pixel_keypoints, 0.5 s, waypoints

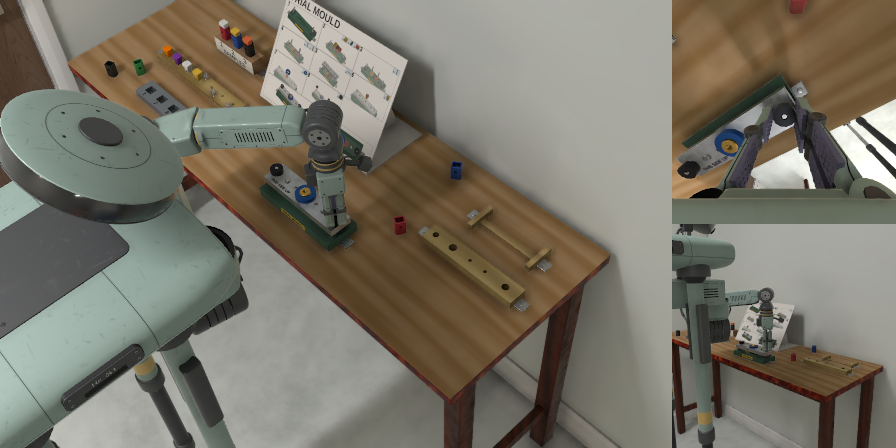R -3 -26 1804, 9 64 76, 14 75 -64, 27. Base. Camera 1437, -9 -64 -76

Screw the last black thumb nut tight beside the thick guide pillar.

R491420500501476493493484507 B500500500
